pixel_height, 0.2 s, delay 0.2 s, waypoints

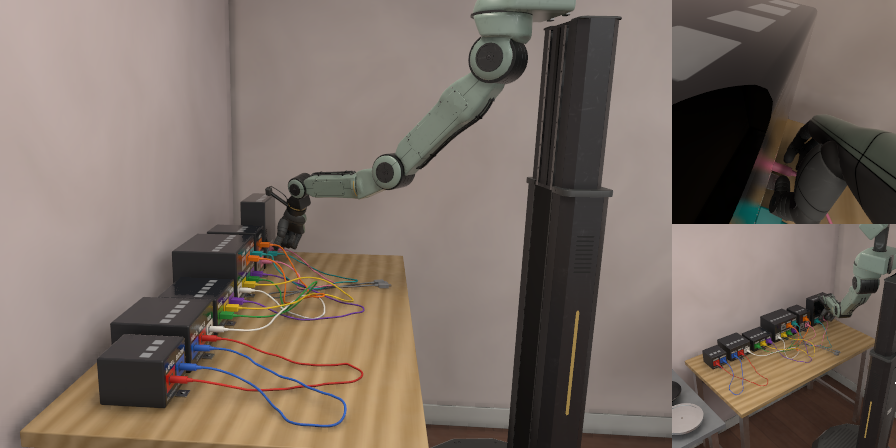R -193 491 1886, -39 90 -21, 16 29 94, 12, tips 21 35 128, 23 78 131, 8 53 85, -13 50 75. Base. Camera 525, 0 20 98, 100 -1 0

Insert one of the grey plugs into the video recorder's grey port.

R288245054500500500499t499499500i500500500m500500503r500498503 B500500500
